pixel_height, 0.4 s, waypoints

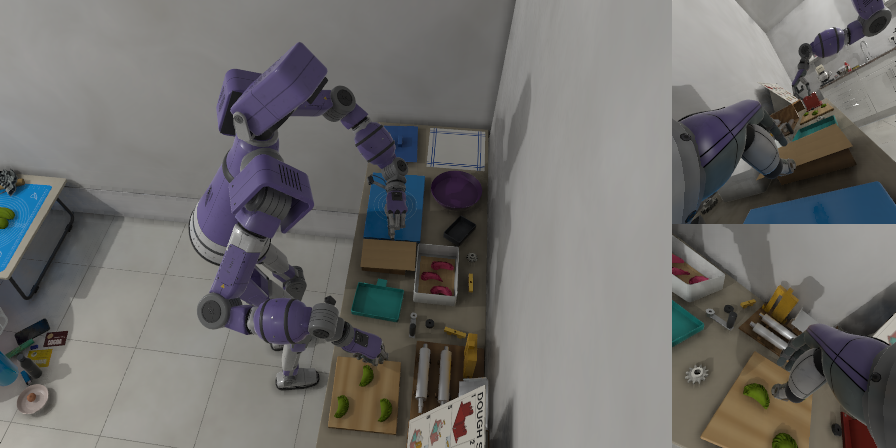R 6 1503 749, 0 100 -1, 99 0 -14, 29, tips 15 25 125, 24 69 125, 6 69 125, -10 41 66. L 98 1559 1208, -8 77 -64, -8 63 77, 13, tips 15 -27 124, 15 -66 126, 6 -44 75, -10 -40 66. Base. Camera 1631, -4 78 63, 100 5 0

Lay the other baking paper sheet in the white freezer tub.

R367356128t500500500r500500500 L390241045500500500501t500500500i499499500m500500500r500500500 B500500500
